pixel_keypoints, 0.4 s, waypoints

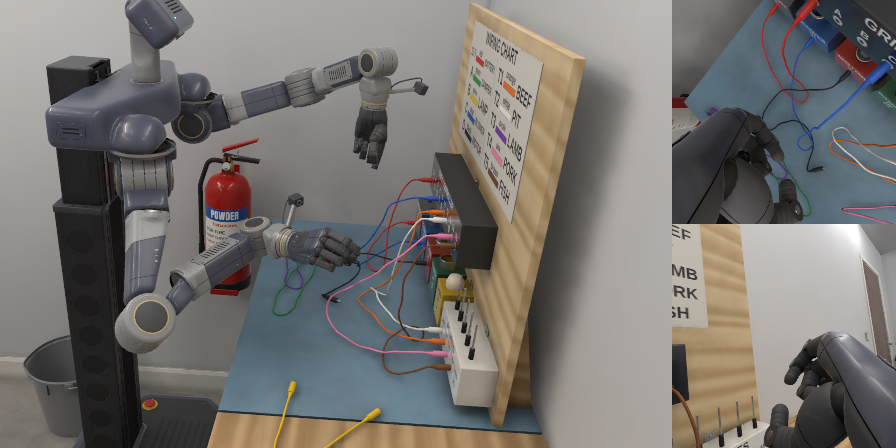R 46 67 1202, 90 43 -1, 15 -32 -94, 12, tips 17 28 107, 17 66 108, 7 44 74, -10 40 66, -21 39 59. L 85 -130 1440, -16 96 -21, -10 -23 -97, 10, tips 17 -29 106, 18 -65 108, 6 -43 74, -10 -40 66, -21 -39 60. Base. Camera 786, 7 -91 -41

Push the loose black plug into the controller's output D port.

R468511493522555495525548490t500500500i500500500m500500500r500500499l500500500 L551368491528433499535442501t500501500i500500500m500500500r500500500l499500500 B500500500
